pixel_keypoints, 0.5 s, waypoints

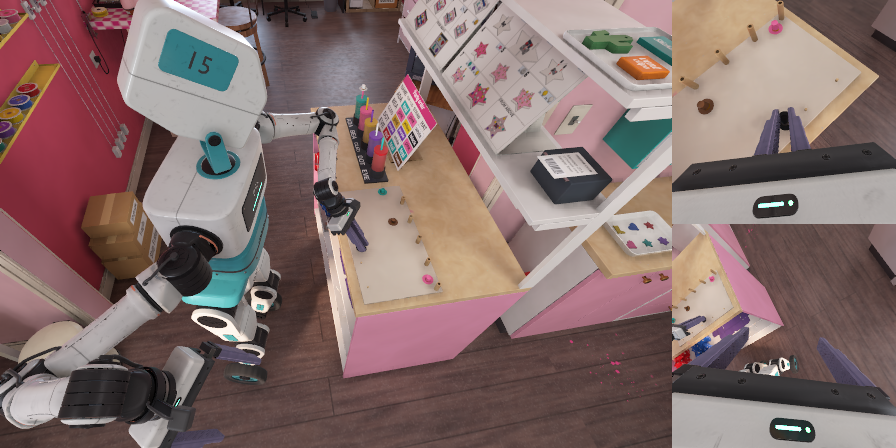R -186 315 615, 40 43 81, -42 87 -25, 128. L 94 75 1169, 48 70 52, -43 71 -56, 16. Base. Camera 1878, 4 -60 -80

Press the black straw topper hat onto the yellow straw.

R348753500 L516418541531458546533451541 B500500500
